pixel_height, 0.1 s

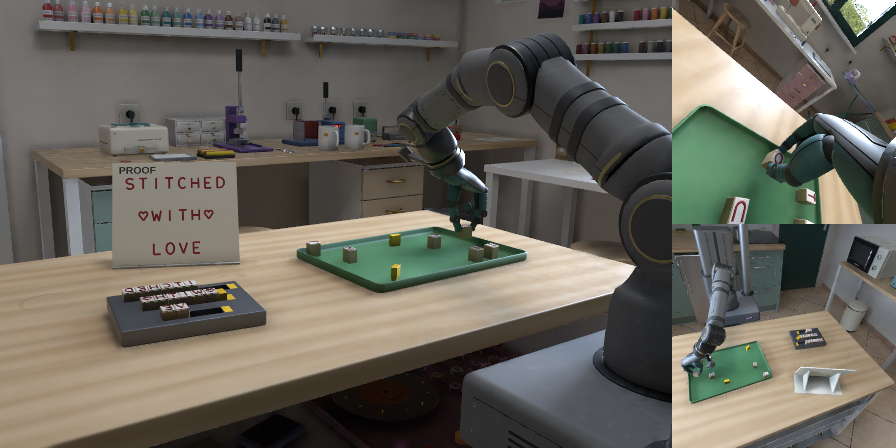R 238 264 1155, -1 100 0, 95 1 32, 7, tips 13 25 104, 13 53 105, 6 37 61. Base. Camera 307, 0 22 97, 100 -1 0

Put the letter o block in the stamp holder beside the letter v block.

R460207078500493500493t501514496i502488496m500500497 B500500500
